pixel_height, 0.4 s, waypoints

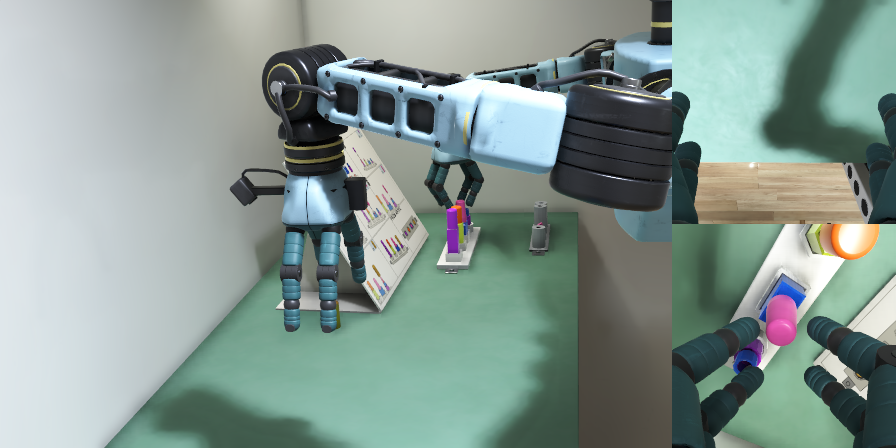R 203 490 1754, 0 100 0, -95 0 -33, 28, tips 19 -22 131, 19 22 131, -19 22 131, -19 -22 131. L -36 333 867, 0 100 0, 25 0 97, 112, tips 19 66 131, 19 -66 131, -19 -66 131, -19 66 131. Base. Camera 582, -2 29 96, 100 8 0

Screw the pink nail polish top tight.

R449201092500380500499t500500500i500500500m500500500r500500500 L326293249500500500500 B500500500
